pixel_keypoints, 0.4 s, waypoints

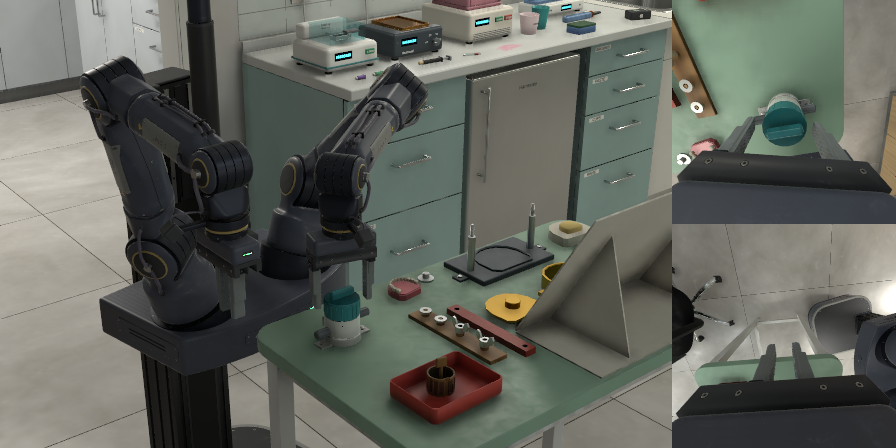R -157 124 1519, 2 92 39, -59 -30 75, 23. L 11 123 1723, 2 92 40, -94 16 -32, 82. Camera 1742, -1 -92 -40

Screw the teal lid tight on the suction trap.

R391512500 L511449502485552502538539502
